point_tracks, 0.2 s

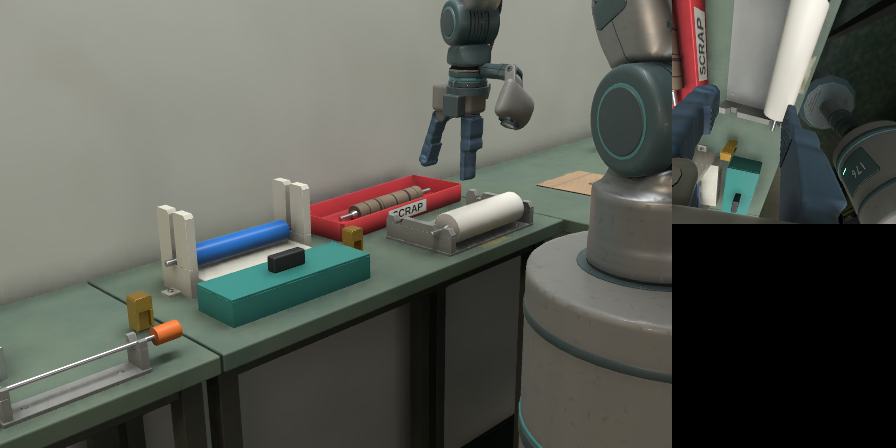R 220 -89 1359, 2 96 29, 67 21 -71, 73. Base. Camera 454, -3 -95 -30
0: (466.2, 100.4, 1.324)
1: (443.0, 166.6, 1.392)
2: (486.2, 175.3, 1.326)
base: (0.000, 0.000, 0.000)

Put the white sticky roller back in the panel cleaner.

0: (490.8, 101.7, 1.341)
1: (467.4, 167.1, 1.409)
2: (511.2, 175.4, 1.343)
